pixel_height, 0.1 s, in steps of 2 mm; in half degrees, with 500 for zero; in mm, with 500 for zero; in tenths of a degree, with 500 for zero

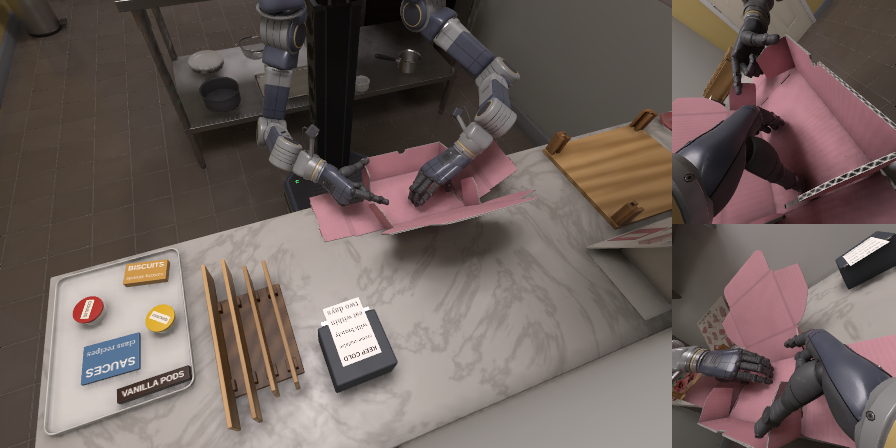R 117 675 566, 93 26 24, 25 3 -97, 87, tips 20 -29 116, 21 104 125, 5 41 64, -9 38 59, -21 38 54. L 270 731 593, 4 99 -15, 95 1 31, 92, tips 13 7 124, 20 -100 126, 4 -100 125, -13 -100 122, -28 -100 105. Base. Camera 1567, 2 83 55, 100 -3 0

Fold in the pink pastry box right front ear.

R375185445500500500495t496501501i500502500m500500500r500500500l501500500 L428195409502500499485t502492502i501501500m501502501r500501500l500500500 B500500500
